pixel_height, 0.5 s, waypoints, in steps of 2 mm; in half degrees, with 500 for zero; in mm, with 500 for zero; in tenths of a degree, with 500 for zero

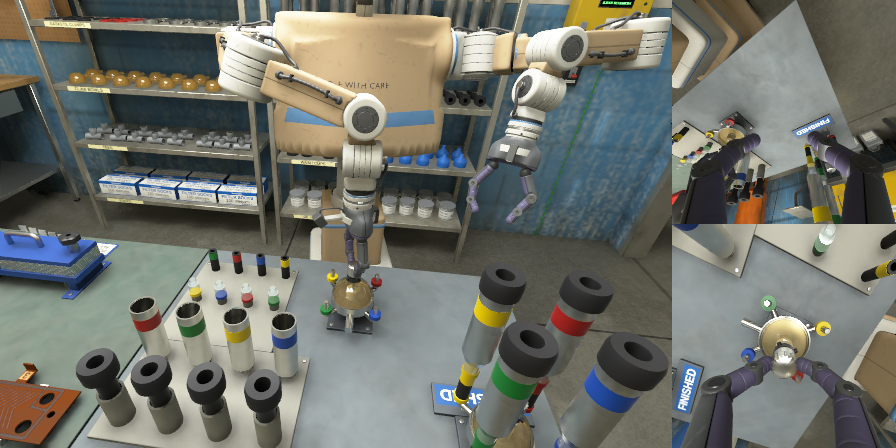R 51 470 581, 0 100 0, -26 0 97, 22, tips 0 -19 145, 0 20 146. L 326 358 622, -21 94 -28, 79 0 -61, 54, tips 0 36 146, 0 -35 147. Base. Camera 1357, 1 54 84, 100 -3 0

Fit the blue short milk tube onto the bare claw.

R354264445501631500486t500525488i500465481 L493210500500501501501t500501500i500500500 B500500500
